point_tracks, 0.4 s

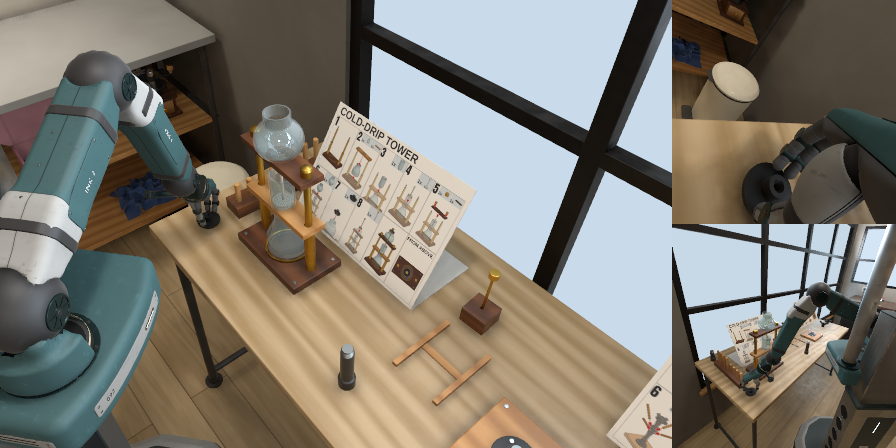R -323 -25 1403, 0 72 70, 16 -69 71, 37, tips 15 20 124, 21 71 125, 4 73 125. Base. Camera 993, 0 -72 -70
0: (197.6, 175.6, 1.319)
1: (201.8, 220.8, 1.383)
2: (209.3, 205.4, 1.423)
3: (0.015, 0.020, 0.124)
4: (0.021, 0.071, 0.125)
5: (0.004, 0.073, 0.125)
base: (0.000, 0.000, 0.000)

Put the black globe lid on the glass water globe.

0: (197.6, 175.6, 1.320)
1: (202.6, 219.3, 1.387)
2: (208.7, 206.8, 1.420)
3: (0.015, 0.025, 0.124)
4: (0.021, 0.067, 0.125)
5: (0.004, 0.068, 0.125)
base: (0.000, 0.000, -0.001)
